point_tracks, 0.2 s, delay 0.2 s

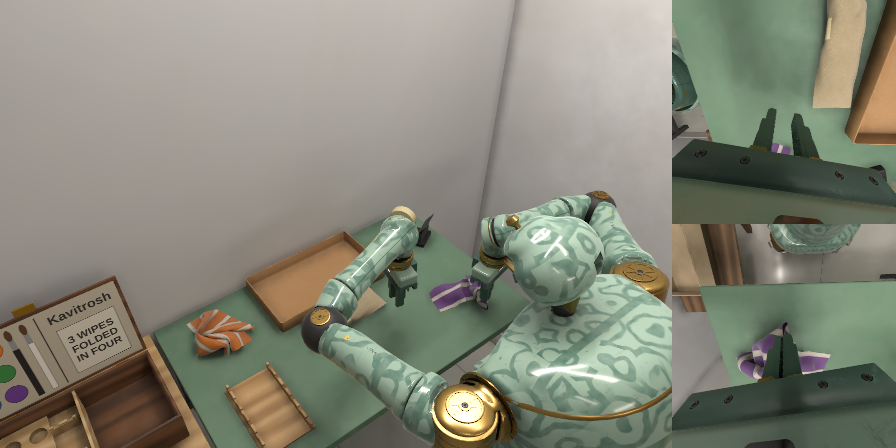R 382 180 1370, 3 77 63, -69 48 -55, 2. L 150 182 1332, 4 77 64, -39 -57 72, 23. Base. Camera 1087, -4 -77 -64
0: (491.8, 259.2, 1.294)
1: (486.7, 291.1, 1.376)
2: (482.2, 295.8, 1.364)
10: (396.9, 261.3, 1.255)
11: (391.3, 290.6, 1.347)
12: (399.5, 302.1, 1.316)
base: (0.000, 0.000, 0.000)

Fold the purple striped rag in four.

0: (498.0, 254.2, 1.302)
1: (491.5, 286.0, 1.384)
2: (489.5, 291.2, 1.371)
10: (405.5, 260.5, 1.263)
11: (399.5, 289.7, 1.355)
12: (407.7, 301.2, 1.324)
